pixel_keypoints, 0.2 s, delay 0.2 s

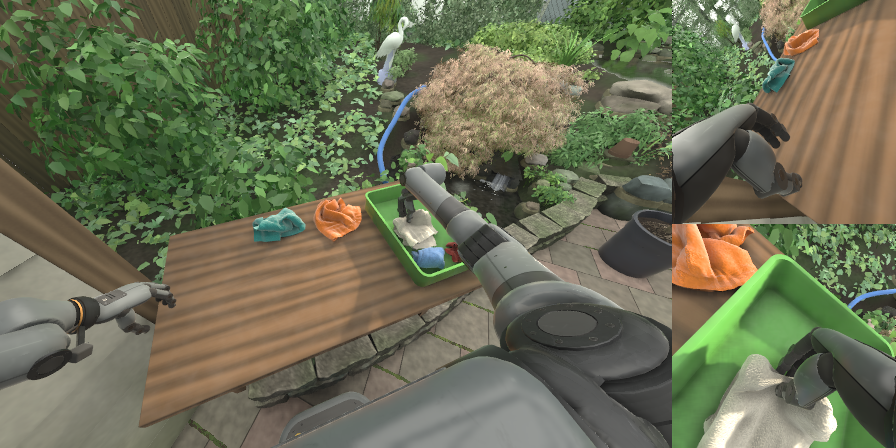R 278 -21 888, 11 89 44, -27 -40 88, 6, tips 12 36 123, 24 57 123, 6 60 125, -13 55 121. L -443 224 553, 0 68 73, -35 69 -63, 50, tips 17 -13 123, 27 -80 125, 6 -80 125, -16 -80 121. Base. Camera 681, 0 -68 -73

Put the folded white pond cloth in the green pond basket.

R570449507569493515567491503t507524490i499489496m500490496r500499499 L287601500307656495334612504t500500500i500500500m500500499r500500500 B500500500
